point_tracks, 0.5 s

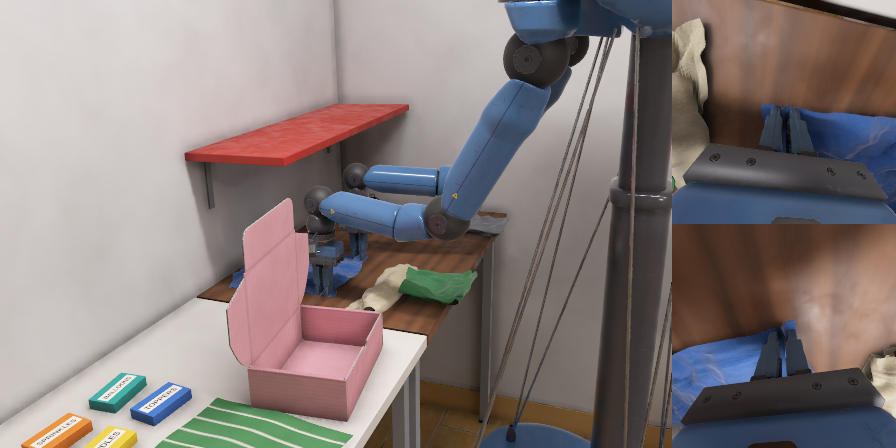R 65 86 1773, 4 95 31, 90 10 -42, 13. L -30 160 1558, 4 95 31, -90 -10 42, 13. Base. Camera 642, -5 -95 -31
0: (356.8, 212.6, 1.736)
1: (352.7, 253.0, 1.780)
2: (363.5, 254.4, 1.766)
10: (320.6, 242.0, 1.522)
11: (317.0, 287.1, 1.565)
12: (328.9, 289.0, 1.552)
base: (0.000, 0.000, 0.000)

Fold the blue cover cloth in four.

0: (356.6, 213.1, 1.737)
1: (353.5, 253.5, 1.779)
2: (362.3, 254.7, 1.768)
10: (320.3, 242.5, 1.522)
11: (317.8, 287.7, 1.565)
12: (327.5, 289.2, 1.554)
